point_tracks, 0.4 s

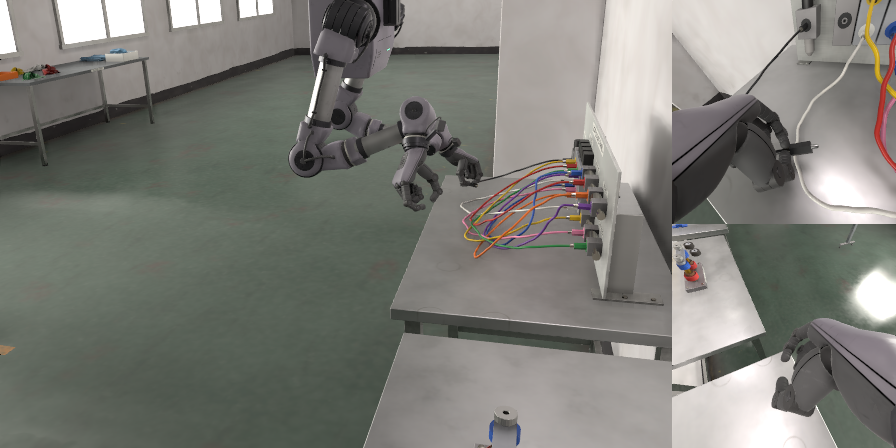R 215 -40 1482, 51 85 8, -79 51 -33, 12, tips 15 28 108, 23 65 109, 5 43 74, -11 40 66, -27 38 60. L 458 -128 2156, 20 98 3, -83 18 -53, 0, tips 15 -31 108, 21 -47 109, 5 -44 66, -12 -41 58, -27 -39 53. Base. Camera 710, -4 -94 -35
0: (401.7, 160.8, 1.472)
1: (433.1, 202.2, 1.487)
2: (422.9, 209.1, 1.476)
3: (0.015, 0.028, 0.108)
4: (0.023, 0.065, 0.109)
5: (0.005, 0.043, 0.074)
6: (-0.011, 0.040, 0.066)
7: (-0.027, 0.038, 0.060)
10: (464.7, 149.7, 2.152)
11: (469.5, 185.3, 2.150)
12: (473.7, 184.4, 2.161)
13: (0.015, -0.031, 0.108)
14: (0.021, -0.047, 0.109)
15: (0.005, -0.044, 0.066)
16: (-0.012, -0.041, 0.058)
17: (-0.027, -0.039, 0.053)
base: (0.000, 0.000, 0.000)

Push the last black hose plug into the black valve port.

0: (401.7, 160.9, 1.473)
1: (433.1, 202.3, 1.487)
2: (422.9, 209.1, 1.476)
10: (469.8, 144.3, 2.144)
11: (474.6, 179.9, 2.138)
12: (478.5, 179.2, 2.150)
13: (0.017, -0.045, 0.102)
14: (0.020, -0.035, 0.100)
15: (0.005, -0.045, 0.063)
16: (-0.012, -0.042, 0.056)
17: (-0.027, -0.039, 0.051)
